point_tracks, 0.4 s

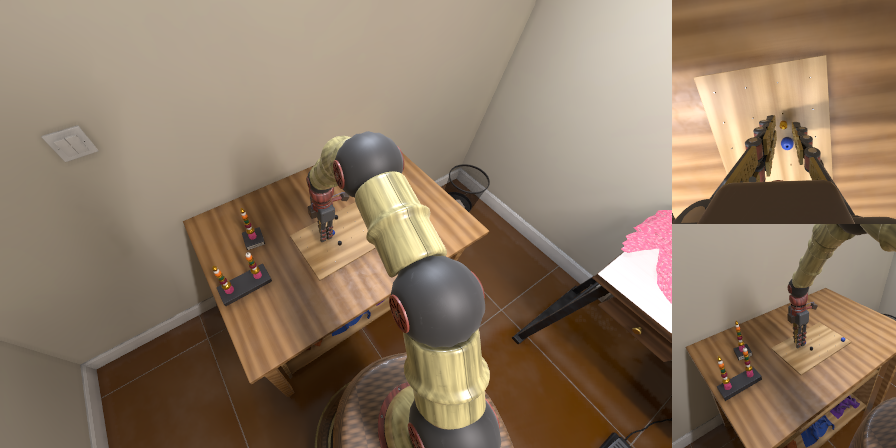R -45 32 1118, 0 58 81, -45 -73 52, 26. Base. Camera 977, 0 -58 -81
0: (321.8, 211.6, 1.021)
1: (325.6, 236.3, 1.106)
2: (320.2, 227.1, 1.130)
base: (0.000, 0.000, 0.000)

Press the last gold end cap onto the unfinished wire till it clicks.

0: (322.1, 213.7, 1.030)
1: (325.8, 238.1, 1.115)
2: (320.5, 228.9, 1.139)
